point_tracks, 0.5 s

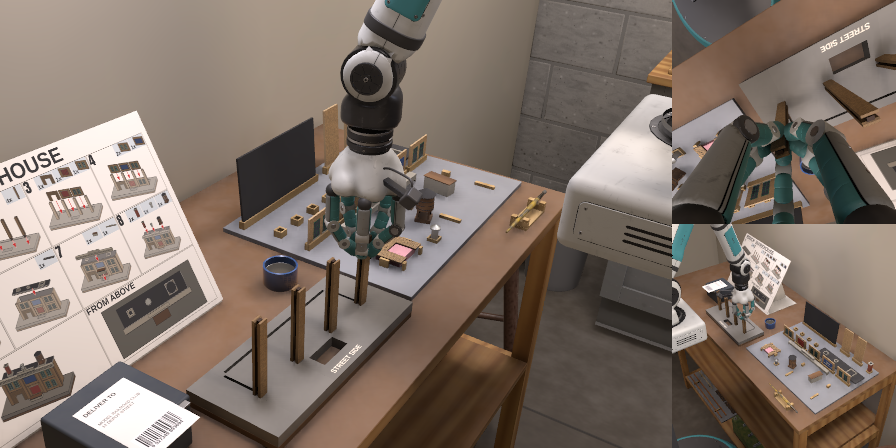R 37 30 1099, -4 87 48, -92 -22 32, 7, tips 0 -12 146, 10 -2 146, 7 9 145, -7 9 146, -14 -5 145. Base. Camera 690, 4 -87 -49
0: (366.9, 165.7, 1.041)
1: (371.2, 246.7, 1.095)
2: (352.8, 242.2, 1.104)
3: (0.000, -0.012, 0.146)
4: (0.010, -0.002, 0.146)
5: (0.007, 0.009, 0.145)
6: (-0.007, 0.009, 0.146)
7: (-0.014, -0.005, 0.145)
base: (0.000, 0.000, 0.000)

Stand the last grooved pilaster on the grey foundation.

0: (367.8, 166.5, 1.040)
1: (369.6, 246.9, 1.095)
2: (356.2, 243.6, 1.102)
3: (-0.002, 0.007, 0.133)
4: (-0.010, -0.006, 0.135)
5: (-0.003, 0.000, 0.137)
6: (0.001, -0.007, 0.135)
7: (0.013, -0.002, 0.127)
